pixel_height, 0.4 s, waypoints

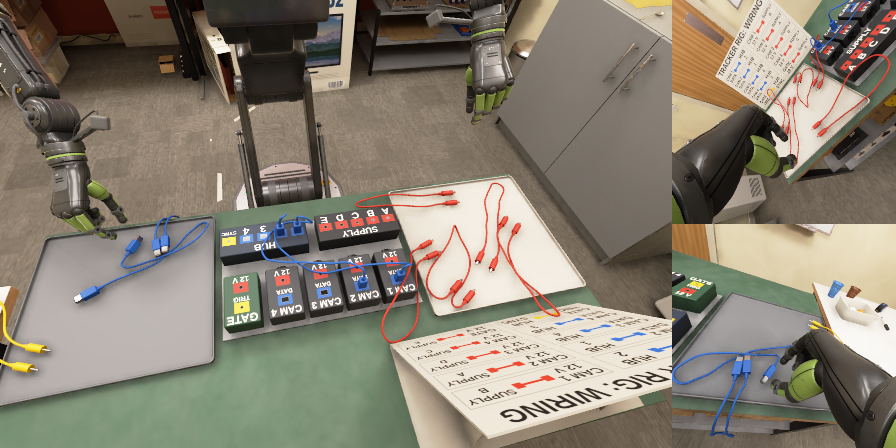R -427 559 361, 34 93 -11, -5 -10 -99, 16, tips 15 25 125, 15 68 126, 6 43 74, -10 40 66, -21 39 60. L 323 422 595, 18 98 1, -5 0 100, 12, tips 15 -27 124, 15 -66 125, 6 -43 74, -10 -41 66, -21 -39 59. Base. Camera 625, 4 82 56, 100 -5 0

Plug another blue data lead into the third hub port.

R115225068500500500501t499500500i500500500m500500500r500500499l500500500 L473113202500500500501t500500500i500500500m500500500r500500499l501501499 B499472497
